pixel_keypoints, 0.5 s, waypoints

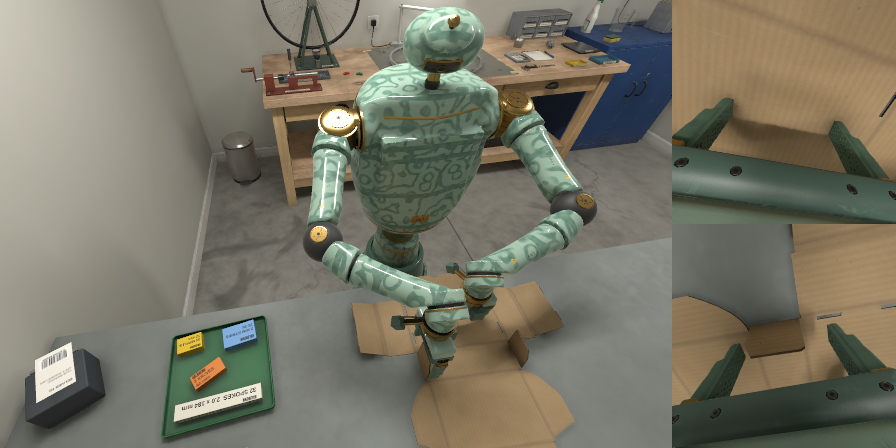R 218 309 760, 2 72 69, -16 -68 71, 94. L 340 260 864, 2 70 72, 98 -15 11, 109. Base. Camera 824, -3 -70 -72

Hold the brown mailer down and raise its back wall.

R596660507593729511579660508 L634606506645634505598648505 B500500500
